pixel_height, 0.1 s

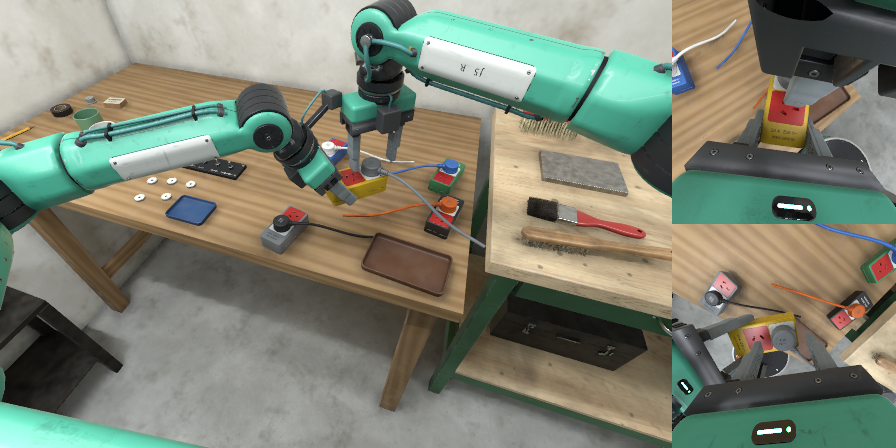R 66 362 500, 1 100 0, 91 -1 41, 64. L 11 412 479, 53 81 24, 41 0 -91, 55. Camera 577, 0 73 68, 100 0 0

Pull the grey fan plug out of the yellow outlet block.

R372163202500500500500 L341186165500500500490
